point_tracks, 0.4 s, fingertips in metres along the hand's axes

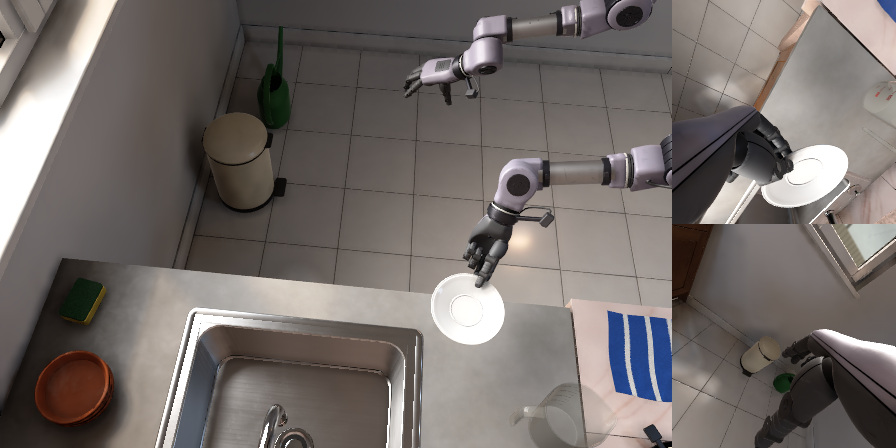R 254 -351 1588, -5 35 93, -97 -26 4, 96, tips 15 -12 123, 26 105 124, 5 106 125, -16 106 122, -40 102 103. L 297 122 1194, -46 85 -25, -11 -33 -94, 0, tips 15 -43 123, 21 -55 125, 5 -55 124, -12 -42 56, -28 -40 51. Base. Camera 2104, 0 -51 -86
0: (436.6, 69.2, 1.476)
1: (447.6, 100.7, 1.586)
2: (406.7, 90.2, 1.591)
3 thumb: (0.015, -0.012, 0.123)
4 index: (0.026, 0.105, 0.124)
5 middle: (0.005, 0.106, 0.125)
6 ring: (-0.016, 0.106, 0.122)
7 little: (-0.040, 0.102, 0.103)
10: (501.1, 232.2, 1.223)
11: (479.0, 280.7, 1.185)
12: (477.8, 283.0, 1.203)
13 thumb: (0.015, -0.043, 0.123)
14 index: (0.021, -0.055, 0.125)
15 middle: (0.005, -0.055, 0.124)
16 ring: (-0.012, -0.042, 0.056)
17 little: (-0.028, -0.040, 0.051)
base: (0.000, 0.000, 0.000)

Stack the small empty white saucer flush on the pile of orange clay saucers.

0: (436.1, 69.3, 1.475)
1: (447.1, 100.8, 1.585)
2: (406.1, 90.3, 1.590)
10: (500.4, 232.4, 1.222)
11: (478.3, 280.9, 1.183)
12: (477.1, 283.2, 1.202)
13 thumb: (0.018, -0.068, 0.111)
14 index: (0.020, -0.043, 0.120)
15 middle: (0.005, -0.045, 0.119)
17 little: (-0.027, -0.040, 0.051)
base: (0.031, 0.014, -0.005)
